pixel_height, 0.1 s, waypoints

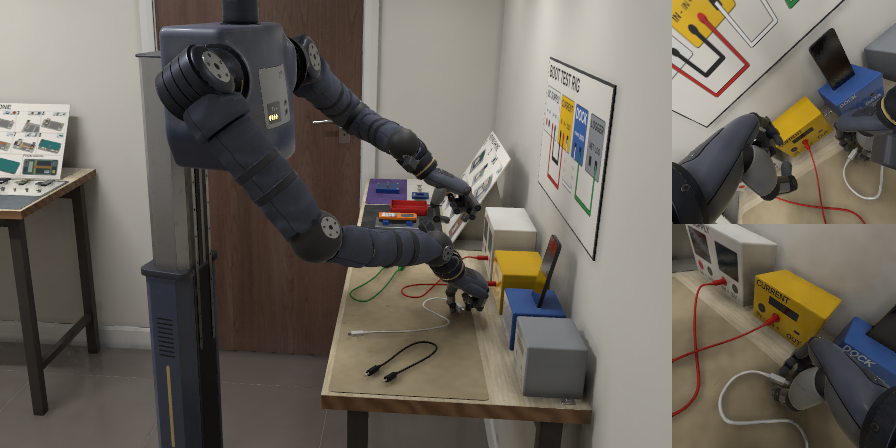R 287 669 1489, -9 93 35, 97 0 24, 10, tips 15 29 124, 15 65 126, 6 43 74, -10 40 66, -21 39 59. L 281 505 1585, 14 99 -2, -98 14 15, 15, tips 17 -26 106, 17 -68 107, 6 -44 74, -10 -40 66, -21 -39 59. Base. Camera 685, 0 30 95, 100 -1 0

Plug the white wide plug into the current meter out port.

R460306016500500499492t500505500i500494500m500500499r500500500l500500500 L455223180500499500499t500499500i499500500m500500499r500500500l500500499 B500500499
